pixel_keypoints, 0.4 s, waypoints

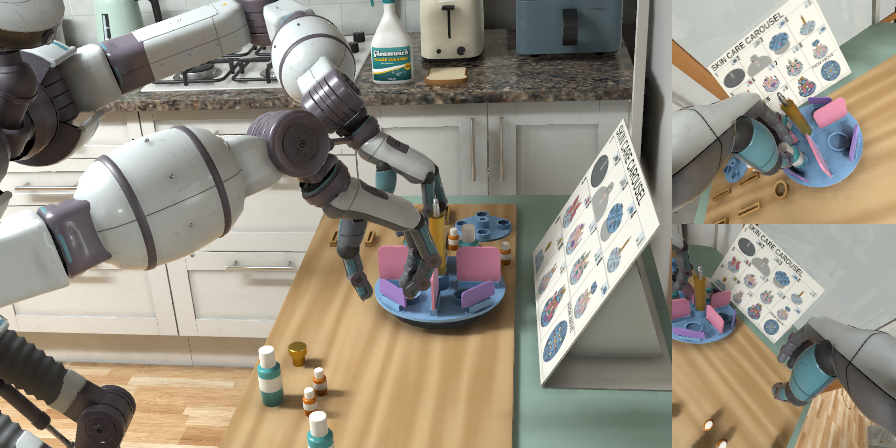R 68 80 1248, 7 90 42, 99 -13 10, 38, tips 21 29 153, 34 87 155, 9 87 155. L 130 3 1594, 11 91 41, -98 3 21, 13, tips 22 -40 153, 34 -73 155, 9 -74 154. Base. Camera 821, -8 -90 -42

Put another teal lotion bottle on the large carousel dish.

R545465500532590500567584500t500505500i500496500m500495499 L568404500564502501586501500t500501500i500499500m500499500 B500500500
